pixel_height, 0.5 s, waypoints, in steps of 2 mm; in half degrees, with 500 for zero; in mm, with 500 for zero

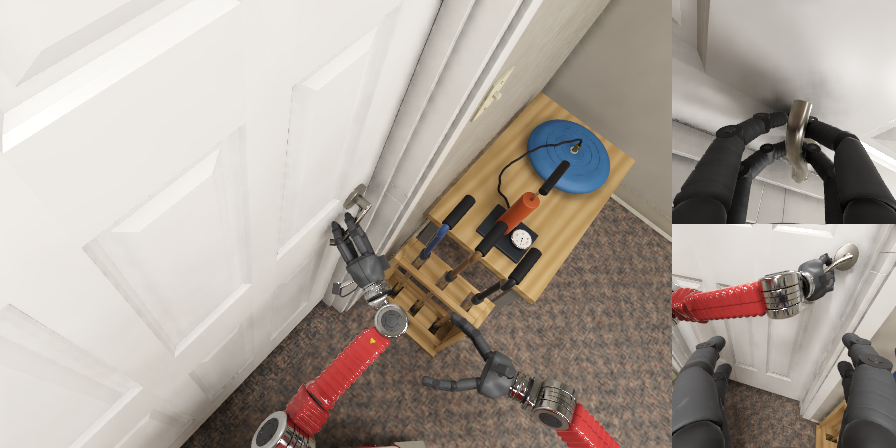R 376 1043 208, -83 28 48, 46 -15 88, 126, tips 18 -74 147, 18 74 147, -18 74 147, -18 -74 147. L 156 993 470, -44 -9 89, -41 -87 -28, 0, tips 18 10 144, 18 -4 143, -18 2 140, -18 16 146. Camera 1891, 13 90 42, 99 -14 0

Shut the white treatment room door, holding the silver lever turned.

R442349424 L340223462472499521517t501510501i500488501m500485504r500505499
